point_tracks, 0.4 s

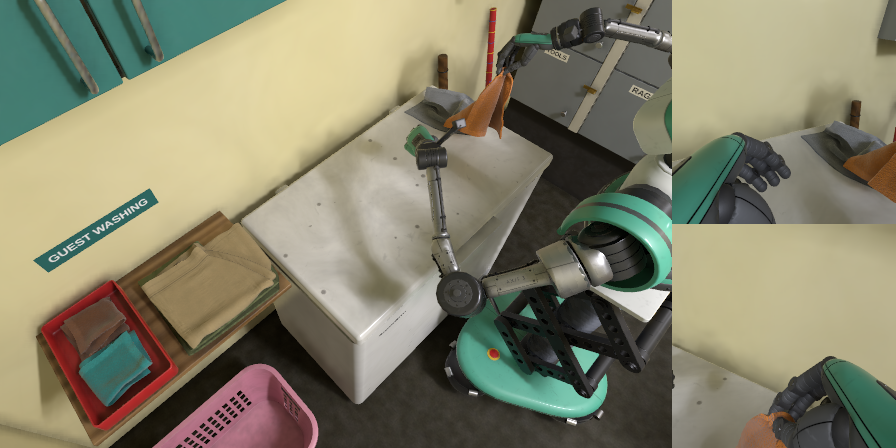R 470 -425 1195, -39 65 65, -72 -66 22, 0, tips 15 47 121, 23 59 126, 4 58 126, -13 51 122, -27 52 109. L 278 -232 1230, 52 5 85, 58 71 -39, 50, tips 15 -14 125, 21 -79 125, 4 -80 125, -12 -80 122, -27 -82 109. Base. Camera 1906, -4 -56 -83
0: (533.7, 29.8, 1.117)
1: (506.6, 72.6, 1.193)
2: (500.8, 68.4, 1.197)
3: (0.015, 0.047, 0.121)
4: (0.023, 0.059, 0.126)
5: (0.004, 0.058, 0.126)
6: (-0.013, 0.051, 0.122)
7: (-0.027, 0.052, 0.109)
10: (417.1, 132.6, 1.128)
11: (440.3, 149.9, 1.217)
12: (423.8, 134.3, 1.244)
13: (0.015, -0.014, 0.125)
14: (0.021, -0.079, 0.125)
15: (0.004, -0.080, 0.125)
16: (-0.012, -0.080, 0.122)
17: (-0.027, -0.082, 0.109)
base: (0.000, 0.000, 0.000)

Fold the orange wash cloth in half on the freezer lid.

0: (533.8, 29.6, 1.115)
1: (506.6, 72.4, 1.191)
2: (500.8, 68.2, 1.195)
3: (0.021, 0.079, 0.101)
4: (0.019, 0.032, 0.113)
5: (0.005, 0.043, 0.119)
6: (-0.013, 0.050, 0.122)
7: (-0.027, 0.051, 0.109)
10: (417.2, 132.5, 1.128)
11: (440.3, 149.9, 1.217)
12: (423.9, 134.3, 1.244)
15: (0.004, -0.079, 0.126)
17: (-0.027, -0.081, 0.109)
